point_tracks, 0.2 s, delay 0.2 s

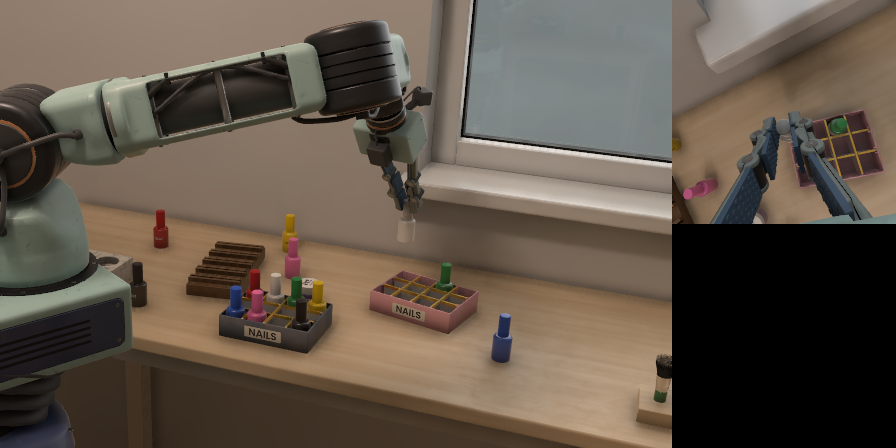R 120 -42 1482, 23 65 72, 85 22 -48, 15. Camera 637, 4 -94 -34
0: (393.2, 147.1, 1.396)
1: (397.3, 196.0, 1.491)
2: (415.9, 200.4, 1.474)

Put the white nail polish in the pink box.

0: (416.4, 158.0, 1.379)
1: (424.4, 207.9, 1.470)
2: (435.1, 210.7, 1.460)
